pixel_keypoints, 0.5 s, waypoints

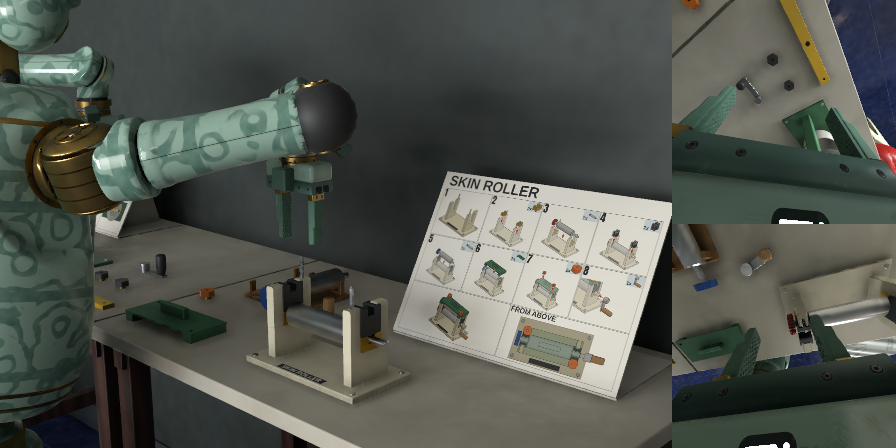R -59 15 1472, 1 97 23, 70 15 -70, 62. L -474 -97 1793, 2 97 22, -100 2 1, 110. Base. Camera 547, -1 -97 -23

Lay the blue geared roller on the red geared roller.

R472442632 L259337500232427500296426500 B500500500
